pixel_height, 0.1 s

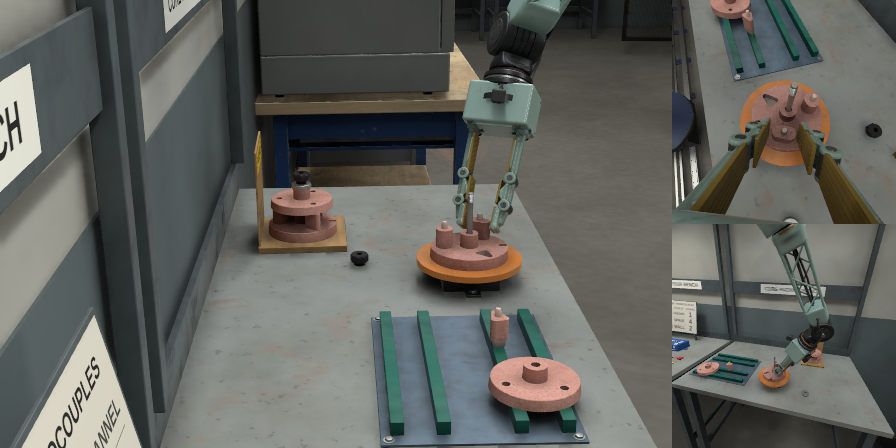R 245 582 1604, -24 84 -49, -90 0 44, 47. Base. Camera 683, -1 35 94, 100 2 0

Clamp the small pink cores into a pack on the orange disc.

R480200129
